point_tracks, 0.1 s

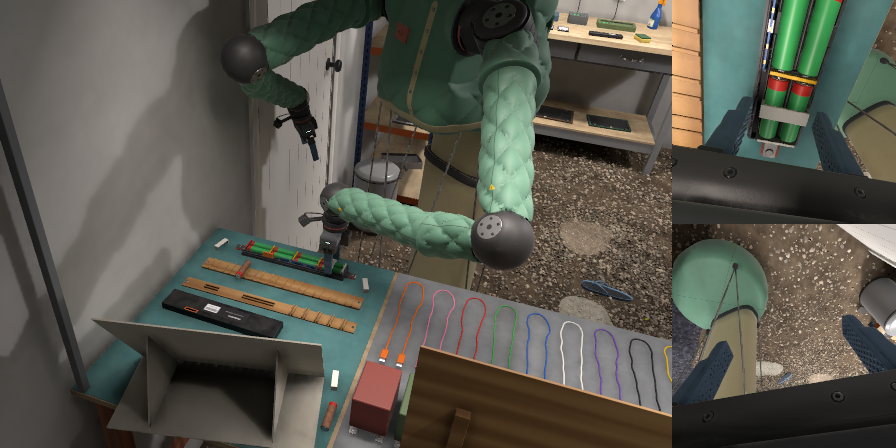R -94 -270 2002, 19 71 68, -36 -59 72, 110. L -10 107 1564, -6 82 57, 32 -52 79, 60. Base. Camera 1004, 6 -82 -57
0: (301.2, 119.6, 1.921)
1: (314.9, 156.8, 1.955)
2: (303.0, 138.9, 2.049)
10: (333.8, 226.4, 1.496)
11: (335.8, 253.3, 1.595)
12: (326.5, 269.9, 1.532)
base: (0.000, 0.000, 0.000)

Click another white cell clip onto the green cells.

10: (334.1, 224.0, 1.491)
11: (336.1, 251.2, 1.591)
12: (326.7, 267.7, 1.528)
